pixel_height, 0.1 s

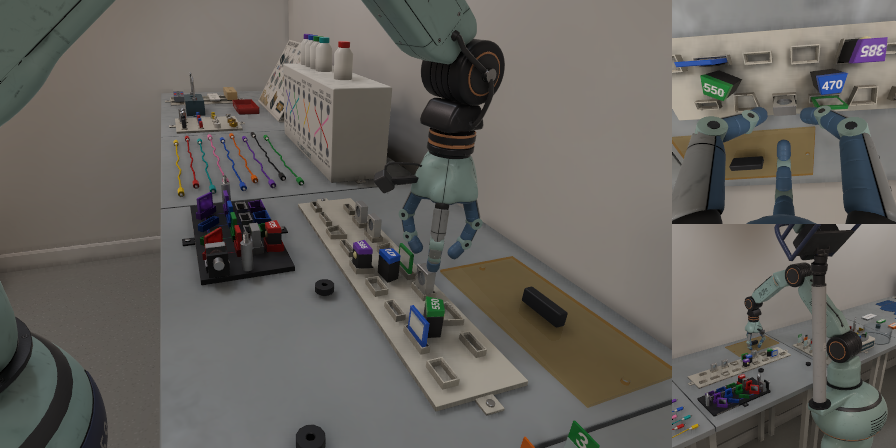R 153 314 567, 0 100 0, 25 0 97, 44, tips 0 -30 147, 26 15 147, -26 15 146. Base. Camera 393, 1 43 90, 100 -3 0

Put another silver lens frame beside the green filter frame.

R434253076500500500498t500503500i498499500m502499500
